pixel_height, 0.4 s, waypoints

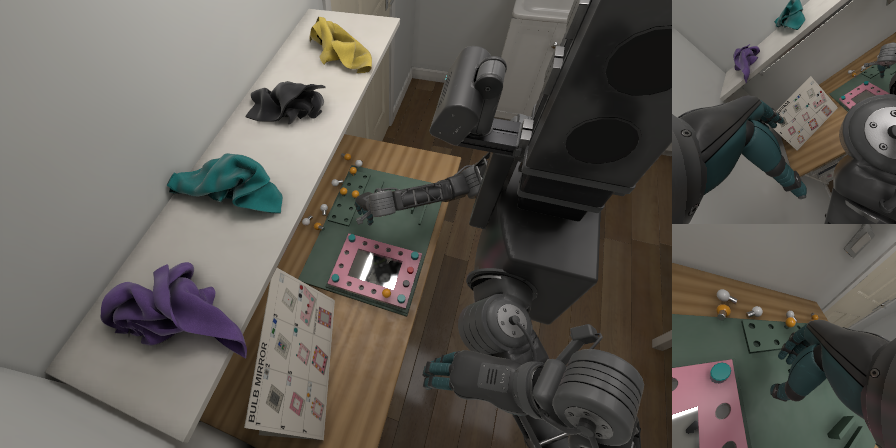R -21 1161 771, 1 100 0, -43 1 90, 42, tips 15 18 124, 24 75 125, 6 75 125, -10 40 66. L 140 675 120, 0 100 0, 93 0 -36, 96, tips 15 12 123, 21 -106 124, 4 -106 125, -13 -107 122. Base. Camera 1250, -9 84 54, 99 11 0

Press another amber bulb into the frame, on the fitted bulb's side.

R356188082501513501501t500499500i500500500m500500500r500500499 L468380574
